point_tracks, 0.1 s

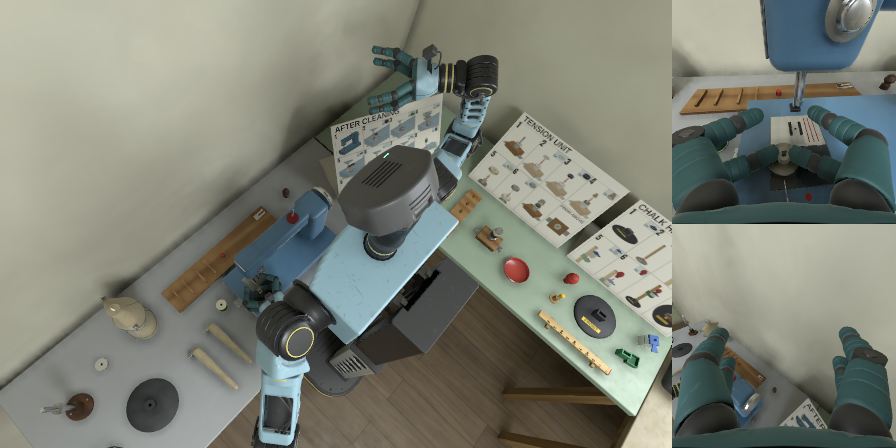R 89 -317 874, -98 -4 20, 10 -95 30, 112, tips 19 -66 131, 19 66 131, -19 66 131, -19 -66 131. L -247 185 1208, -66 -56 50, 74 -58 33, 42, tips 19 31 126, 19 -27 119, -19 -12 108, -19 12 107. Base. Camera 1290, 12 -38 -92
0: (431.2, 77.7, 0.849)
1: (373.0, 104.9, 0.854)
2: (377.5, 54.8, 0.894)
3: (0.019, -0.066, 0.131)
4: (0.019, 0.066, 0.131)
5: (-0.019, 0.066, 0.131)
6: (-0.019, -0.066, 0.131)
10: (277.1, 309.7, 1.148)
11: (262.0, 277.1, 1.218)
12: (245.6, 290.0, 1.198)
13: (0.019, 0.031, 0.126)
14: (0.019, -0.027, 0.119)
15: (-0.019, -0.012, 0.108)
16: (-0.019, 0.012, 0.107)
base: (0.000, 0.000, 0.000)

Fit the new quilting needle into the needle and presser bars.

0: (431.2, 77.7, 0.849)
1: (373.1, 104.9, 0.854)
2: (377.5, 54.8, 0.893)
10: (276.3, 309.9, 1.157)
11: (261.4, 277.2, 1.226)
12: (244.9, 290.0, 1.205)
14: (0.019, -0.027, 0.118)
15: (-0.019, -0.001, 0.100)
16: (-0.019, 0.003, 0.101)
